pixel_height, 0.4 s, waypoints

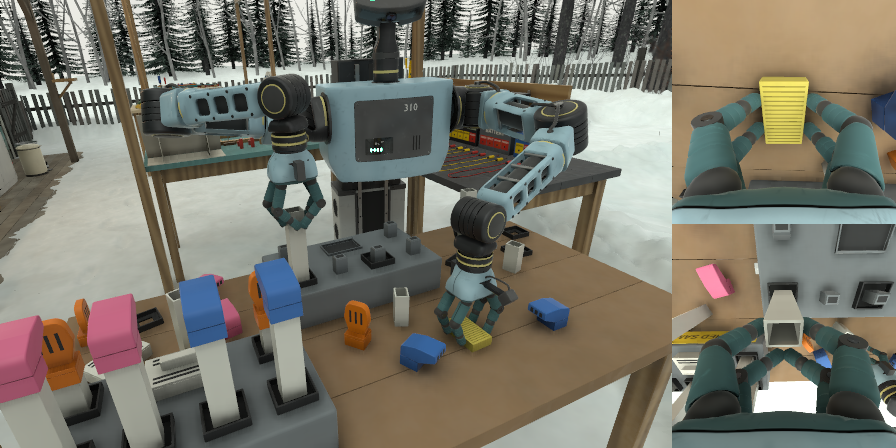R -84 283 670, 1 100 1, 92 -1 39, 28, tips 19 -22 131, 19 22 131, -19 6 126, -19 -7 126. L 225 485 601, 0 100 -1, -90 0 -43, 44, tips 19 30 131, 19 -30 131, -19 -30 131, -19 30 131. Base. Camera 505, -2 40 92, 100 4 0

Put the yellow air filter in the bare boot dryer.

R297222217500500500518t500490500i500509500m500517503r500483503 L467322031500500500482t500480494i500530490m500529490r500471490
